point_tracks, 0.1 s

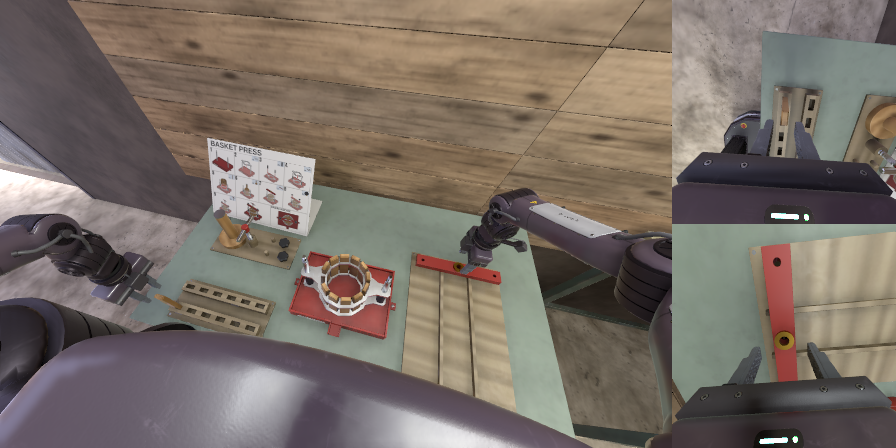R 419 120 783, 0 58 82, -25 79 -56, 66. L -498 183 643, 0 58 81, 25 -79 56, 30. Base. Camera 793, 0 -58 -82
0: (481.8, 240.6, 0.685)
1: (462.8, 248.5, 0.806)
2: (463.9, 271.5, 0.759)
10: (116.0, 272.6, 0.546)
11: (155.5, 282.5, 0.657)
12: (142.7, 300.0, 0.629)
base: (0.000, 0.000, 0.000)

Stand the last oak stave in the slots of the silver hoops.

0: (481.9, 240.6, 0.684)
1: (462.8, 248.5, 0.806)
2: (464.0, 271.5, 0.758)
10: (118.5, 273.8, 0.552)
11: (157.3, 283.3, 0.664)
12: (144.7, 300.7, 0.636)
